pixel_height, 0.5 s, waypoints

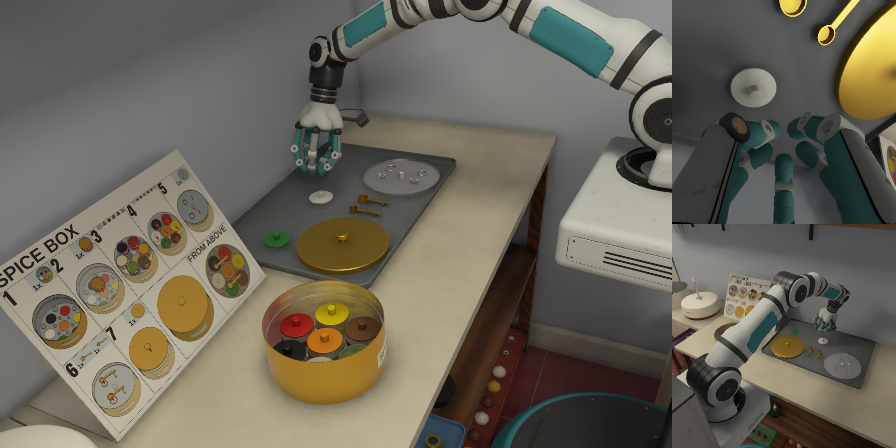R -103 607 1217, -22 94 -26, -66 -34 -67, 23, tips 0 -19 147, 19 -7 147, 12 16 147, -12 16 146, -18 -6 146. Base. Camera 708, -5 53 85, 100 9 0

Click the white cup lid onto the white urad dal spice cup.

R312160099497503506501t500499500i500500500m500500500r500500500l500500500 B500500500
